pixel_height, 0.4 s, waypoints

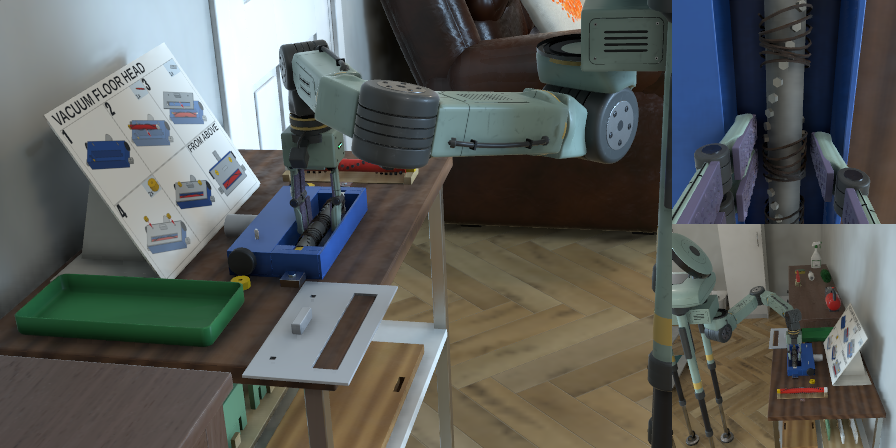R -77 656 1615, 0 100 0, 96 0 -27, 38. Base. Camera 696, -3 38 92, 100 8 0

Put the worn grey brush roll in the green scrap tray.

R319217039500500500462 B500500500
